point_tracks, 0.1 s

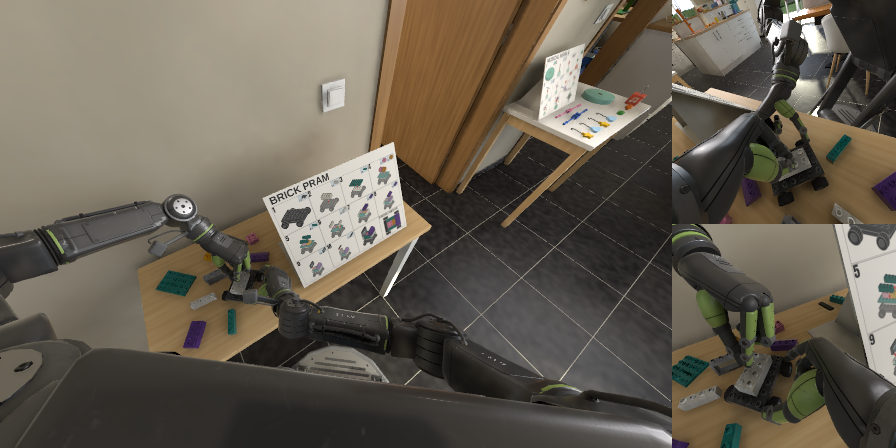R -230 178 652, -73 35 59, 10 -80 59, 52, tips 18 1 124, 16 92 126, 6 44 66, -10 41 59, -22 41 53. L -273 147 614, -3 82 58, -99 -9 7, 0, tips 15 -36 125, 17 -49 125, 7 -43 74, -10 -40 66, -21 -40 59. Base. Camera 1422, 0 -59 -81
0: (279.9, 275.7, 0.581)
1: (252.0, 296.5, 0.630)
2: (259.7, 272.7, 0.673)
3: (0.018, 0.001, 0.124)
4: (0.016, 0.092, 0.126)
5: (0.006, 0.044, 0.066)
6: (-0.010, 0.041, 0.059)
7: (-0.022, 0.041, 0.053)
10: (224.5, 242.9, 0.545)
11: (231.9, 276.0, 0.615)
12: (238.9, 276.8, 0.614)
13: (0.015, -0.036, 0.125)
14: (0.017, -0.049, 0.125)
15: (0.007, -0.043, 0.074)
16: (-0.010, -0.040, 0.066)
17: (-0.021, -0.040, 0.059)
base: (0.000, 0.000, 0.000)

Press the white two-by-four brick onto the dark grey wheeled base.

0: (280.4, 276.3, 0.584)
1: (253.7, 294.6, 0.639)
2: (259.8, 275.6, 0.673)
3: (0.013, 0.009, 0.125)
4: (0.016, 0.084, 0.126)
5: (0.006, 0.044, 0.067)
7: (-0.021, 0.041, 0.053)
10: (225.8, 245.1, 0.553)
11: (232.9, 277.6, 0.623)
12: (239.8, 278.3, 0.622)
13: (0.015, -0.043, 0.125)
14: (0.017, -0.051, 0.125)
15: (0.007, -0.043, 0.073)
17: (-0.021, -0.040, 0.060)
